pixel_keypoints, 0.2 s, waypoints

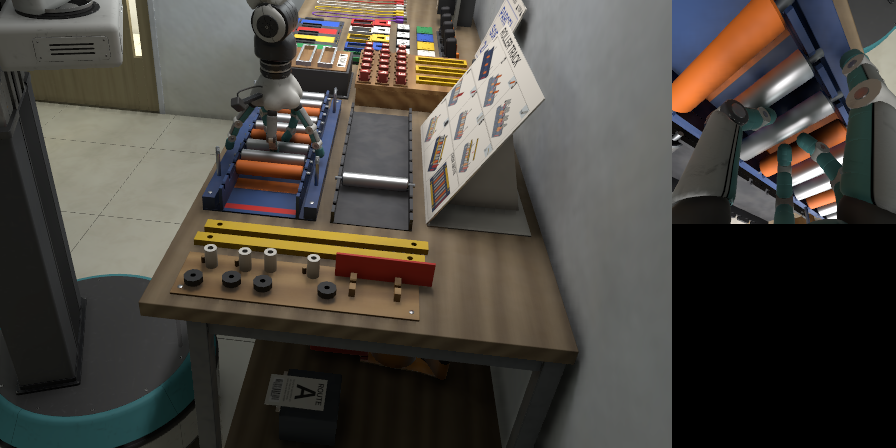R -121 -169 1247, -5 79 62, 9 -61 79, 35, tips 0 -28 146, 91 -30 144, 13 20 145, -13 20 145, -91 -29 144. Base. Camera 1425, 6 -82 -56

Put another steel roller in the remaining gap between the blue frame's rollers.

R442275486440370484445348489t500499501i504499498m500500500r500501500l496498498 B500500500
